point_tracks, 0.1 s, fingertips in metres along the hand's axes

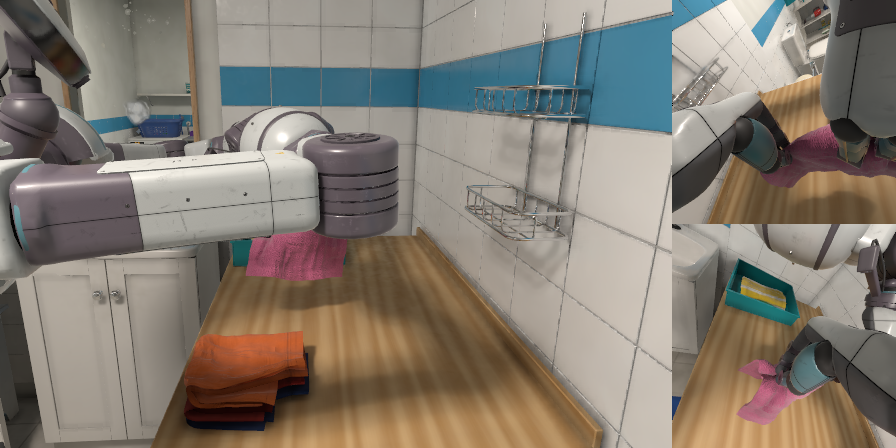R -155 11 1128, -1 96 26, 33 -25 91, 0, tips 22 49 152, 30 61 153, 6 64 155. L -17 9 1150, -1 97 25, -51 -22 83, 0, tips 20 -42 154, 27 -63 155, 5 -62 154. Base. Camera 543, 1 -96 -26
0: (268.4, 177.9, 1.096)
1: (267.9, 228.8, 1.119)
2: (271.7, 226.7, 1.137)
3 thumb: (0.022, 0.049, 0.152)
4 index: (0.030, 0.061, 0.153)
5 middle: (0.006, 0.064, 0.155)
10: (328.7, 177.7, 1.119)
11: (326.1, 225.7, 1.158)
12: (330.2, 227.6, 1.142)
13 thumb: (0.020, -0.042, 0.154)
14 index: (0.027, -0.063, 0.155)
15 middle: (0.005, -0.062, 0.154)
base: (0.000, 0.000, 0.000)

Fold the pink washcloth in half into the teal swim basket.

3 thumb: (0.025, 0.072, 0.142)
4 index: (0.029, 0.050, 0.147)
5 middle: (0.006, 0.055, 0.150)
10: (328.7, 177.7, 1.119)
11: (326.2, 225.7, 1.158)
12: (330.3, 227.6, 1.141)
13 thumb: (0.024, -0.071, 0.143)
14 index: (0.029, -0.044, 0.147)
15 middle: (0.006, -0.054, 0.150)
